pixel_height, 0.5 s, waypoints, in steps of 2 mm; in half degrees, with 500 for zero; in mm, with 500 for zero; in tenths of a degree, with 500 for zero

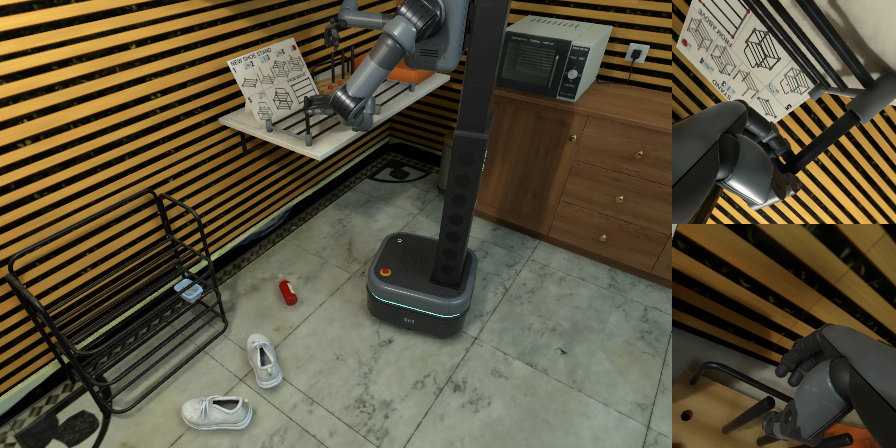R -31 637 2274, -4 100 6, -56 -7 83, 40, tips 17 19 123, 26 75 124, 6 75 124, -15 75 121. L -120 695 1640, -93 0 -37, 36 -10 -93, 11, tips 17 -33 124, 25 -61 125, 6 -60 125, -14 -58 121. Base. Camera 1642, -1 60 80, 100 2 0

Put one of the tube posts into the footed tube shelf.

R331045502500500500499t500500500i500500500r500500500 L307109473500500500512t500507500i501492500m500493500r499492500 B500500500
